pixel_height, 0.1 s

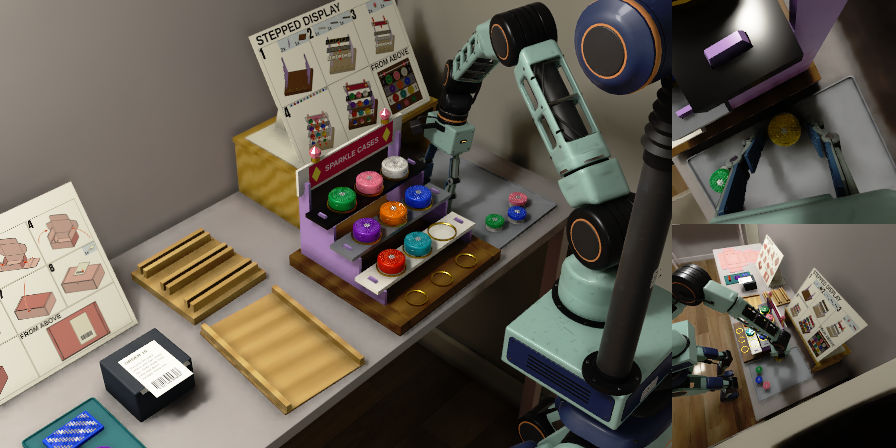R 211 1163 1637, -15 99 -9, -55 0 84, 67. Base. Camera 1206, -1 61 79, 100 1 0

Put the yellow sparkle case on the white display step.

R434195033500500500500
